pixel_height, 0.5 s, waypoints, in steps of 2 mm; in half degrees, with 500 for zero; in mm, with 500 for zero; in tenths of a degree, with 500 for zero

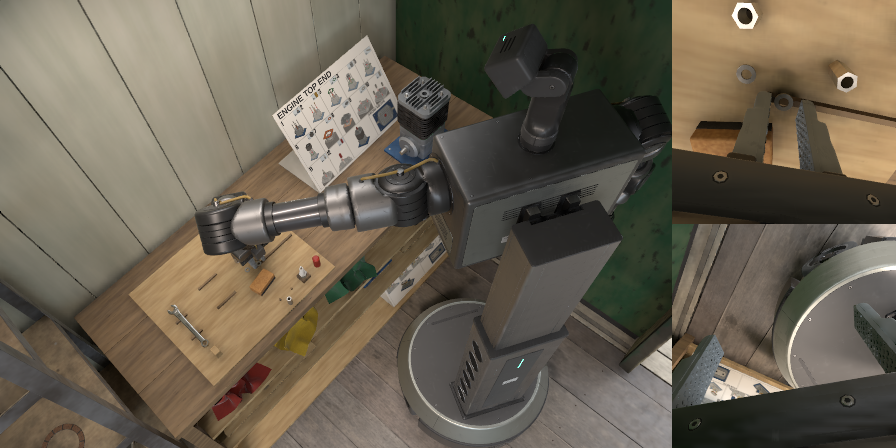R 597 1795 835, 0 100 0, 2 0 -100, 110. L -364 1445 765, 0 100 0, 69 0 72, 23. Base. Camera 2332, -8 85 52, 100 9 0

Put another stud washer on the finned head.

R559277269500499500500 L257261439501500500500 B500500500
